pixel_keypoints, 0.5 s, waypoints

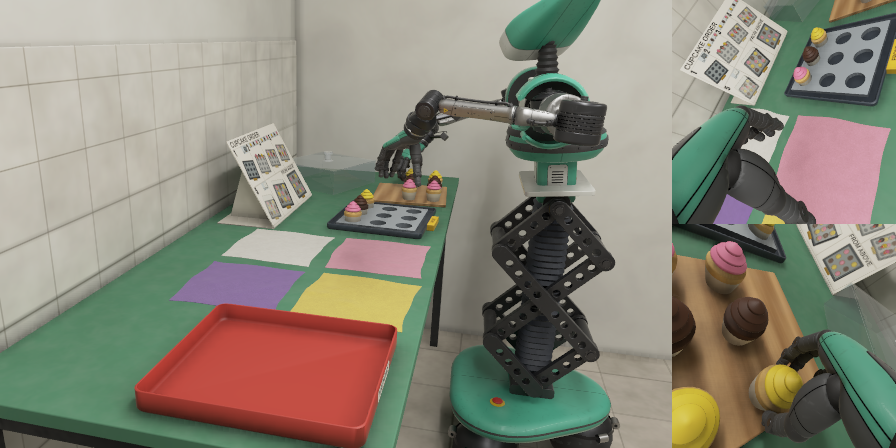R 291 -184 2358, -2 95 31, -86 14 -49, 49, tips 15 13 124, 24 78 125, 6 76 125, -10 40 62, -22 40 56. L 174 -120 1548, -1 96 30, 52 26 -81, 96, tips 15 12 123, 21 -106 124, 4 -106 125, -13 -107 122, -28 -104 102. Base. Camera 585, 2 -95 -30

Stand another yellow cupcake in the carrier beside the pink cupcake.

R575366493578411492567412495t500504500i500498500m500499500r500500500l500501500 L568360500 B500500500
